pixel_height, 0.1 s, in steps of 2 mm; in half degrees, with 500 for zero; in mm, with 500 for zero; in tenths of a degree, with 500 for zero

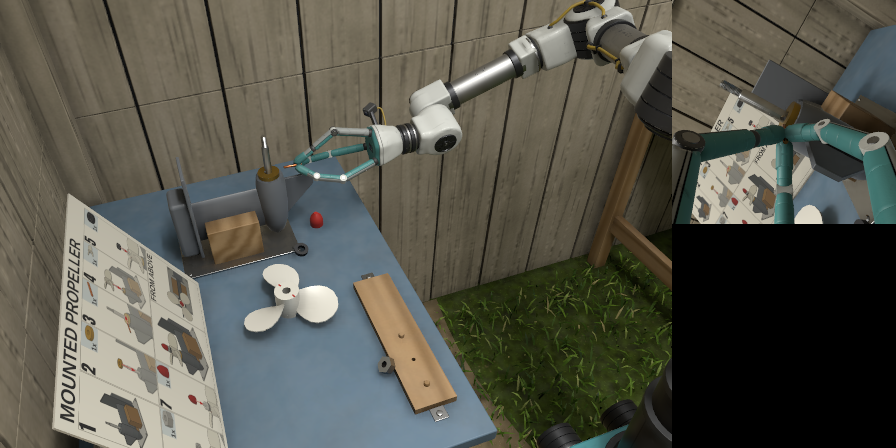R -101 652 923, -95 1 -30, 1 100 0, 0, tips 0 -5 199, 5 4 199, -7 4 199. Base. Camera 1583, -3 66 75, 100 5 0

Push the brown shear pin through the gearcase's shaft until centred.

R298162466500499502499t500506498i488496495m512494495 B500500500
